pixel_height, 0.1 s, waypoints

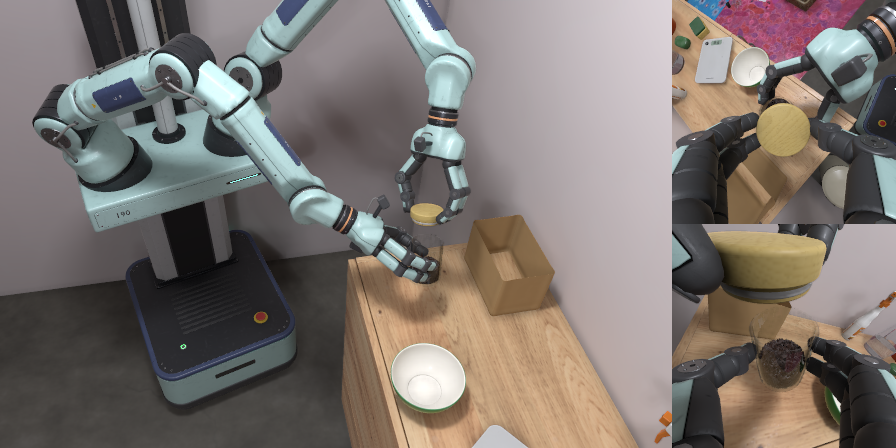R 201 946 829, 88 43 -19, -3 -35 -94, 62, tips 0 -45 176, 15 39 178, -15 39 178. L 207 847 885, -10 87 -47, -80 21 56, 61, tips 0 43 176, 15 -40 178, -15 -40 178. Camera 1103, 1 71 70, 100 -2 0

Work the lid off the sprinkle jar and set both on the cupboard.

R428265152509501500485t500525495i500480496m500480496 L428202247511500500486t500476494i500520496m500520496
